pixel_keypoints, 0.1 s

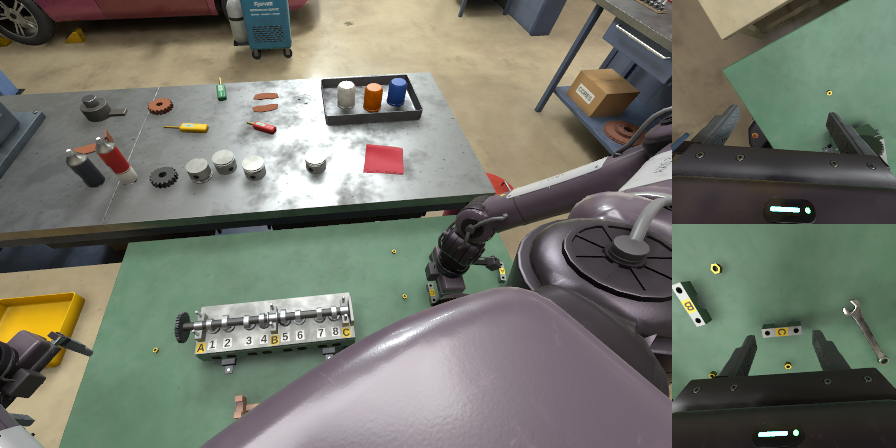R 257 165 791, 0 58 81, 2 81 -58, 70. L -498 283 547, 0 59 81, 41 -74 53, 110. Base. Head -36 54. Camera 792, 0 -59 -81

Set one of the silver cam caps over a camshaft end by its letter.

R611561506594571505602619505 B500500500
